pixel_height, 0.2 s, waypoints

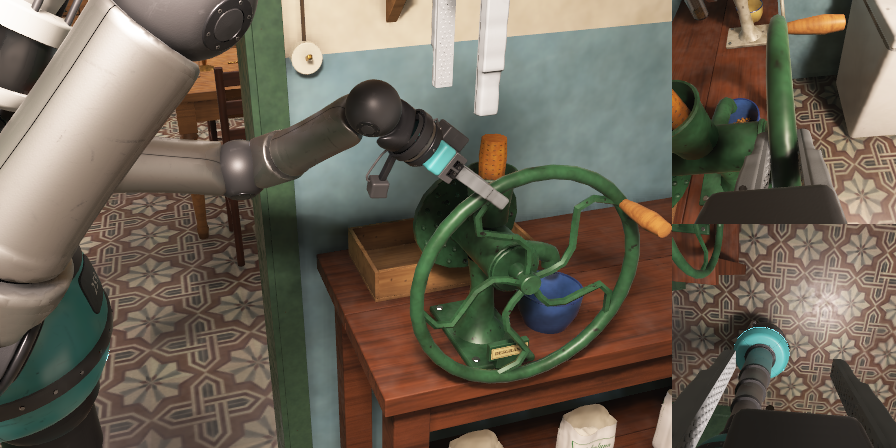R 106 158 559, 0 100 0, 25 0 -97, 80. L 205 387 815, 74 64 22, 27 2 -96, 20. Camera 743, -2 46 89, 100 3 0

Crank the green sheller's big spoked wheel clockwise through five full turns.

R465086584500500500500 L528175378500502502480
